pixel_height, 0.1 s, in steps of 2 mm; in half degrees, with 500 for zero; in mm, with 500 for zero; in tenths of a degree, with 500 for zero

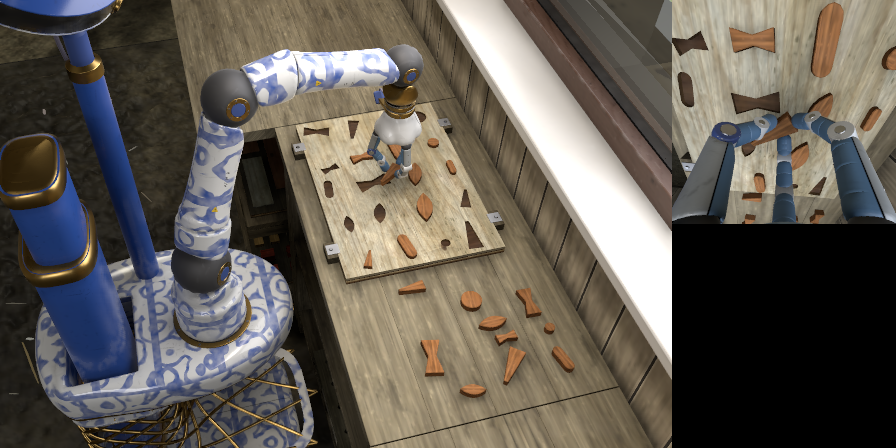R 117 1079 1115, 0 100 0, 99 0 -13, 20, tips 0 -18 147, 17 9 147, -14 9 147. Base. Camera 1943, 0 75 66, 100 0 0

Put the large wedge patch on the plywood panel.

R382149432501485500485t500504498i498500499m506495497 B500500500
